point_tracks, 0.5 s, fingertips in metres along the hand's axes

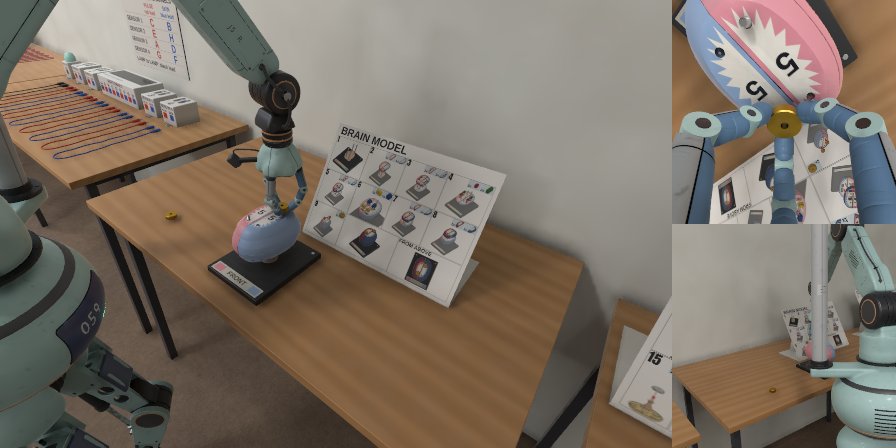R -120 -42 817, -3 81 59, 34 -55 77, 23, tips 0 -19 146, 18 10 146, -17 10 146. Base. Camera 598, 4 -81 -58
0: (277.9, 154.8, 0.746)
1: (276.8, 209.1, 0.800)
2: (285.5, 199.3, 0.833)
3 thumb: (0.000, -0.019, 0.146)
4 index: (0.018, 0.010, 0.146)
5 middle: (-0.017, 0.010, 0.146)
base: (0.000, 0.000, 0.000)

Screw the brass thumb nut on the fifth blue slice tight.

0: (277.9, 154.2, 0.746)
1: (274.9, 204.5, 0.813)
2: (287.5, 202.5, 0.821)
3 thumb: (0.000, 0.006, 0.132)
4 index: (-0.012, -0.007, 0.125)
5 middle: (0.012, -0.008, 0.125)
